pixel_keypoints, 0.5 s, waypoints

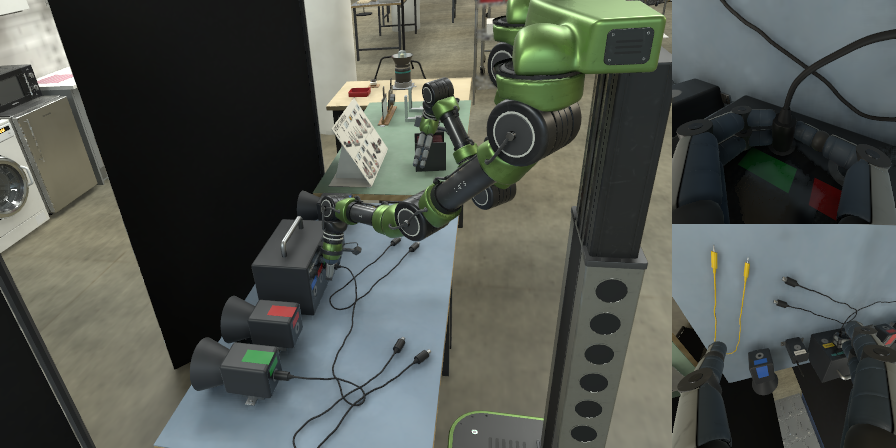R 277 -213 1735, -21 93 29, -18 26 -95, 126, tips 0 -75 146, 12 74 147, -12 74 147. L -9 139 1649, 1 58 82, -18 80 -56, 15, tips 0 16 128, 12 -16 128, -12 -16 129. Base. Camera 983, -10 -87 -49

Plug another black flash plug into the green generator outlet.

R591349500582398500581407500i500500500m500500500 L497533499496567502497559497t500478483i500516492m500518490 B500500500
